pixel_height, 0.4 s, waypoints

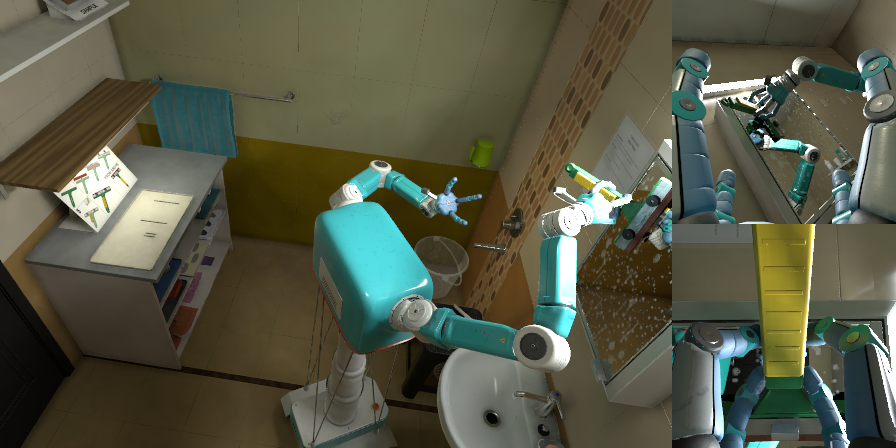R 755 638 836, 87 -2 50, 34 -71 -62, 38, tips 0 -25 121, 25 0 122, 0 26 122, -26 0 121. L 474 876 1086, 16 -70 -69, -94 9 -31, 126, tips 0 73 123, 73 0 123, 0 -73 123, -73 0 123. Base. Camera 1541, 5 68 73, 100 -7 0

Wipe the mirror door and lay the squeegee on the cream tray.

R612194902500499500485t500529483i463494475m497462472r541495466 L459200664t500500500i500500500m500500500r500500500 B500500500
